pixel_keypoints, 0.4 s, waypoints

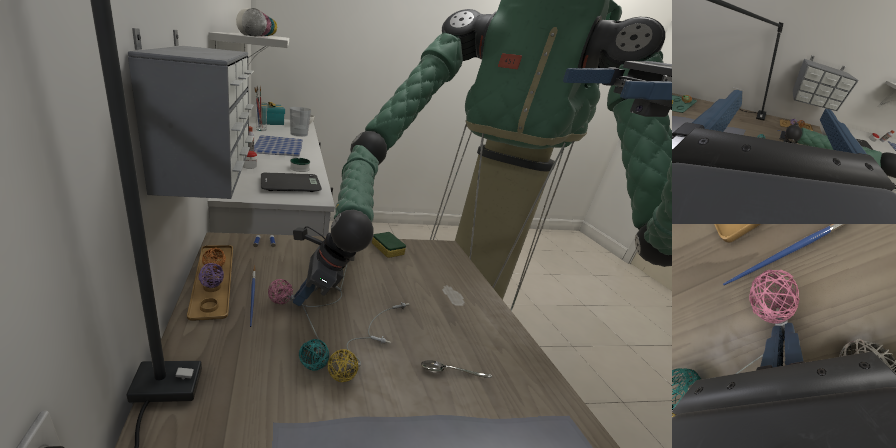R -83 168 841, -56 74 38, 2 -44 90, 5. L 377 -202 527, -100 2 -10, -9 -50 86, 110. Camera 557, 10 -89 -44

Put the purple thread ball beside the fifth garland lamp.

R485551526456615511457598530 L837289500733277500797300500
